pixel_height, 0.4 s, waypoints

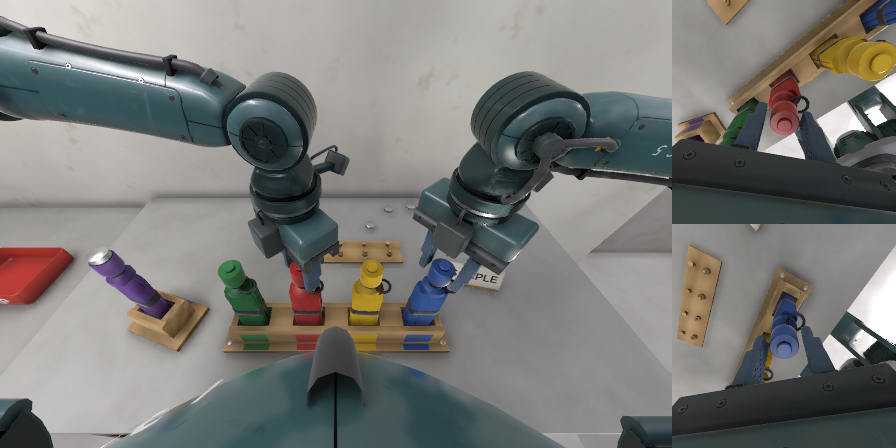R 151 289 197, 0 100 0, 64 0 -77, 42. L -49 290 197, 0 100 0, 64 0 -77, 41. Base. Head 0 45. Camera 498, 0 71 71, 100 0 0

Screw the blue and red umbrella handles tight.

R441268208499388500500 L300269208500388500500 B500500500
